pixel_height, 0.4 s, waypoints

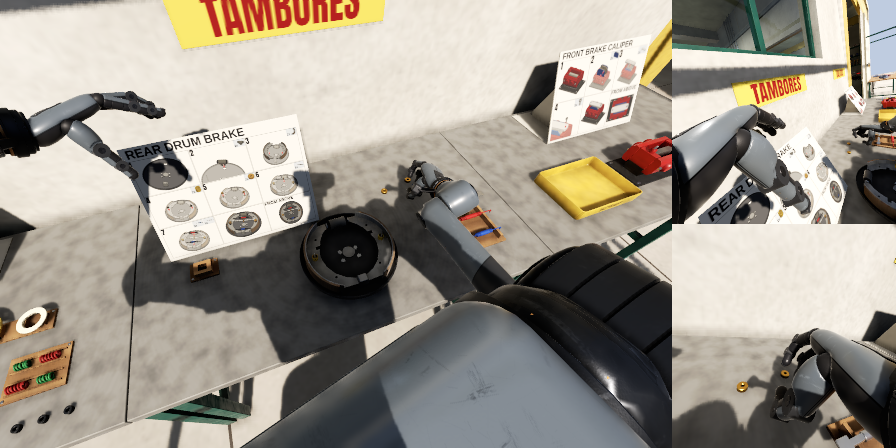R 221 618 604, -37 85 38, 27 -29 92, 18, tips 17 23 108, 26 70 109, 6 44 75, -13 40 67. L -338 314 410, 59 78 22, -26 44 -86, 96, tips 17 13 122, 29 -106 123, 6 -107 125, -18 -107 121. Camera 683, 0 81 59, 100 0 0

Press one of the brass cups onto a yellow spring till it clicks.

R416181045494508500501t500500500i500500500m500500500r500500500 L142140369t500500500i500500500
